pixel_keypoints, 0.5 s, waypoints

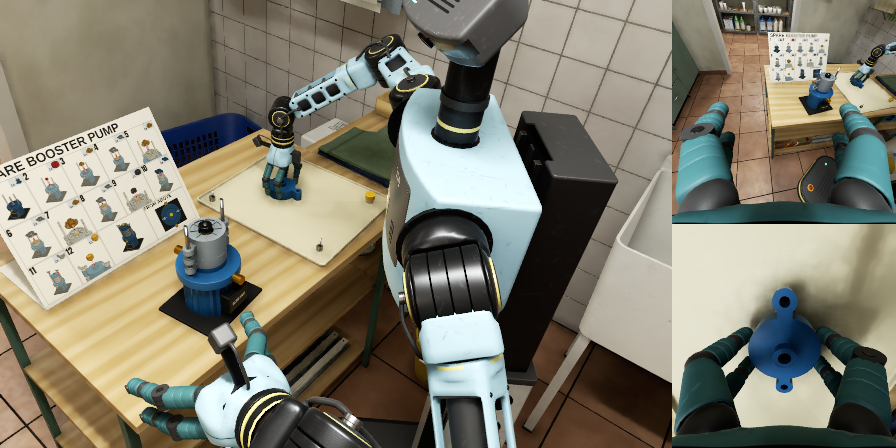R -150 -107 1505, -8 78 62, 46 -52 71, 64, tips 19 -40 131, 19 41 131, -19 41 131, -19 -40 131. L -142 151 577, -59 -14 79, 76 -42 50, 112, tips 19 66 131, 19 -66 131, -19 -66 131, -19 66 131. Base. Camera 1670, 8 -78 -62

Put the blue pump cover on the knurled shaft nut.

R446376491439441497451424487t500533491i500452483m500452483r500548482 L420781499418663499309765499 B500500500
